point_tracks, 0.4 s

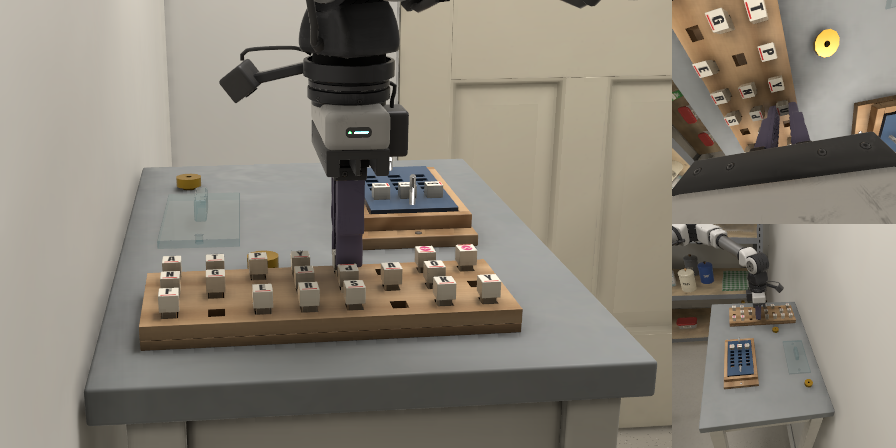R 9 18 834, -1 95 30, -12 -30 95, 15. Base. Camera 1168, 0 -95 -30
0: (347.6, 98.4, 0.798)
1: (348.9, 253.1, 0.817)
2: (343.1, 239.0, 0.850)
base: (0.000, 0.000, 0.000)

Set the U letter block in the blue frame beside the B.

0: (359.1, 28.6, 0.805)
1: (361.6, 181.0, 0.832)
2: (353.3, 174.9, 0.850)
